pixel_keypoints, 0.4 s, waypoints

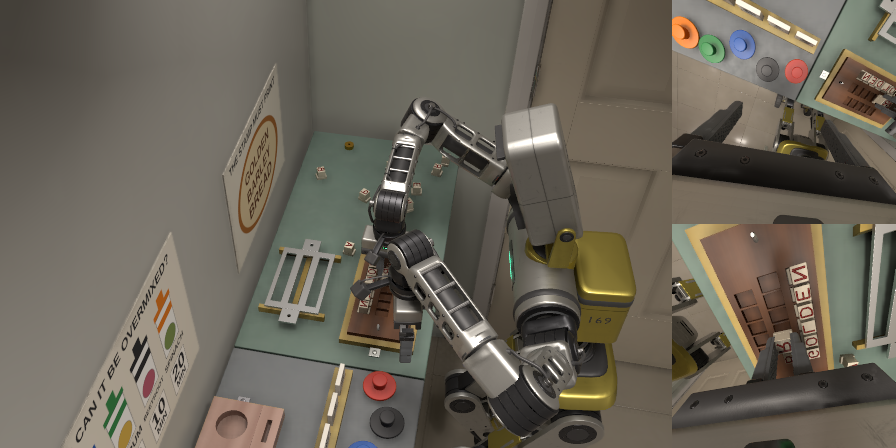R 115 109 1723, 2 70 72, -97 -16 18, 19. L 125 192 1406, 2 70 71, 4 -71 70, 110. Base. Camera 1382, -2 -70 -71

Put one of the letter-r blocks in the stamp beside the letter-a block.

R552518500554574501546572499 L570592500 B500500500
